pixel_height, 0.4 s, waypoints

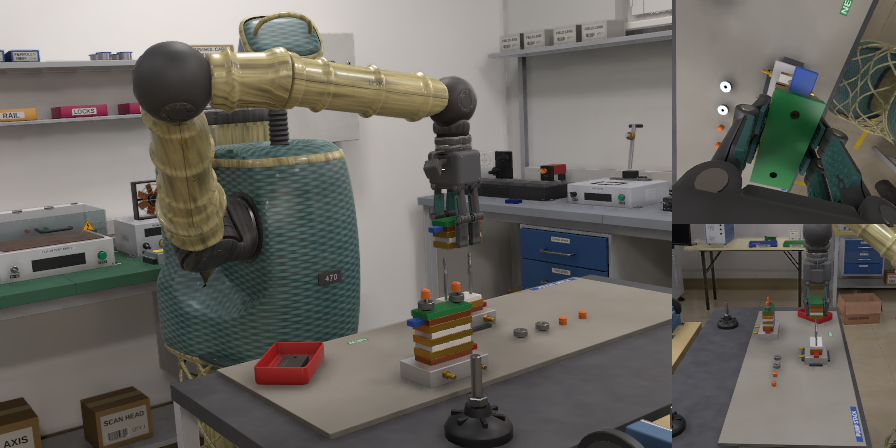R 200 234 1355, 1 100 1, -56 0 83, 40. Camera 410, -1 15 99, 100 6 0

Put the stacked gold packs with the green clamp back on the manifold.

R455249149500500501490
